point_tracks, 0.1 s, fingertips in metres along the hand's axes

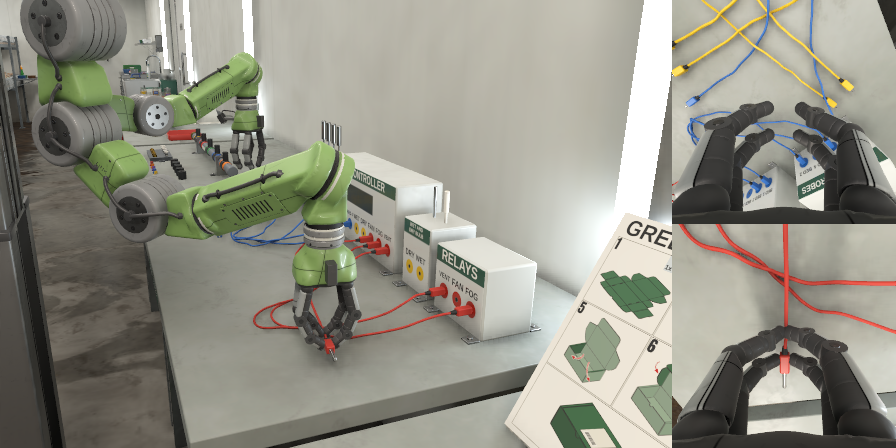R -17 170 895, 0 96 29, 97 -7 23, 0, tips 18 -4 147, 18 6 147, -18 12 146, -18 -11 146. L -244 -170 1631, 0 96 29, 36 -27 89, 23, tips 18 19 147, 18 -19 147, -18 -19 147, -18 19 146. Base. Camera 454, 0 -96 -29
0: (323.3, 260.6, 0.860)
1: (317.7, 334.5, 0.893)
2: (330.4, 333.0, 0.898)
3 thumb: (0.018, -0.004, 0.147)
4 index: (0.018, 0.006, 0.147)
5 middle: (-0.018, 0.012, 0.146)
6 ring: (-0.018, -0.011, 0.146)
10: (246.3, 119.1, 1.597)
11: (251.8, 161.0, 1.650)
12: (244.3, 163.7, 1.612)
13 thumb: (0.018, 0.019, 0.147)
14 index: (0.018, -0.019, 0.147)
15 middle: (-0.018, -0.019, 0.147)
16 ring: (-0.018, 0.019, 0.146)
base: (0.000, 0.000, 0.000)

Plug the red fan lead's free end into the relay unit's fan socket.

0: (334.4, 237.8, 0.863)
1: (328.9, 313.0, 0.893)
2: (340.3, 310.2, 0.902)
3 thumb: (0.018, 0.017, 0.134)
4 index: (0.018, -0.025, 0.127)
5 middle: (-0.018, -0.017, 0.130)
6 ring: (-0.018, 0.017, 0.131)
10: (246.2, 119.2, 1.597)
11: (251.8, 161.0, 1.650)
12: (244.3, 163.7, 1.612)
13 thumb: (0.018, 0.020, 0.147)
14 index: (0.018, -0.019, 0.146)
